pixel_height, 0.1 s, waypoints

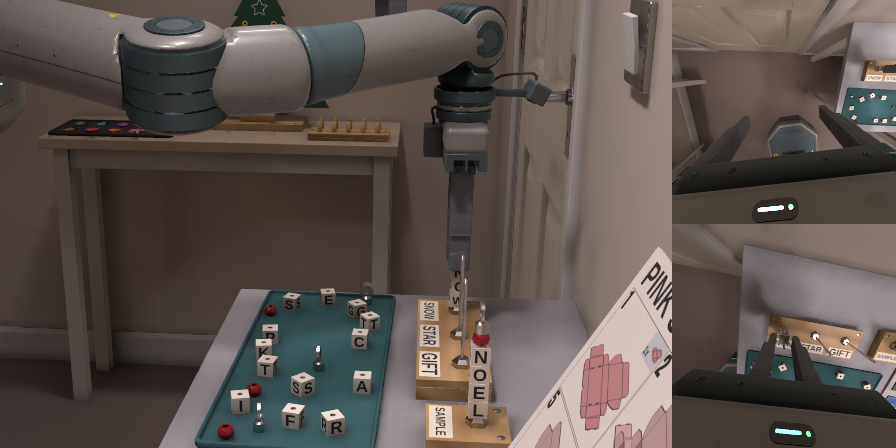R 147 371 1080, 0 100 0, -6 0 -100, 28. L 81 154 1449, 0 100 0, 9 0 -100, 128. Camera 468, 0 29 96, 100 0 0

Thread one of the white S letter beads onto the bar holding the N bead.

R419245107499502500500 L388037314500500500500
